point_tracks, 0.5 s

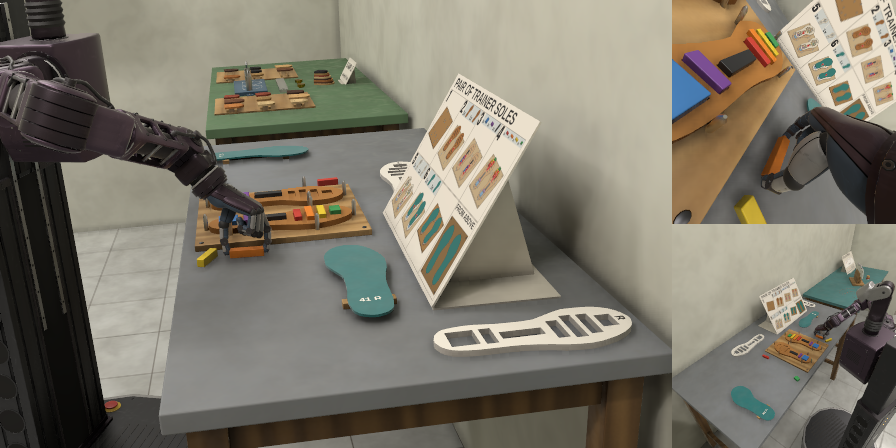R -154 40 1328, 6 98 17, 100 -7 5, 37, tips 12 5 104, 12 71 105, 5 37 57, -8 33 51, -18 33 46. Base. Camera 502, -5 -94 -34
0: (240.6, 177.6, 1.307)
1: (230.1, 247.5, 1.327)
2: (262.7, 245.1, 1.329)
3: (0.012, 0.005, 0.104)
4: (0.012, 0.071, 0.105)
5: (0.005, 0.037, 0.057)
6: (-0.008, 0.033, 0.051)
7: (-0.018, 0.033, 0.046)
base: (0.000, 0.000, 0.000)

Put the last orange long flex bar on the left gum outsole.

0: (245.8, 132.4, 1.325)
1: (242.6, 202.2, 1.343)
2: (265.4, 198.7, 1.356)
3: (0.013, 0.019, 0.104)
4: (0.014, 0.056, 0.104)
5: (0.005, 0.037, 0.054)
6: (-0.008, 0.033, 0.049)
7: (-0.018, 0.034, 0.043)
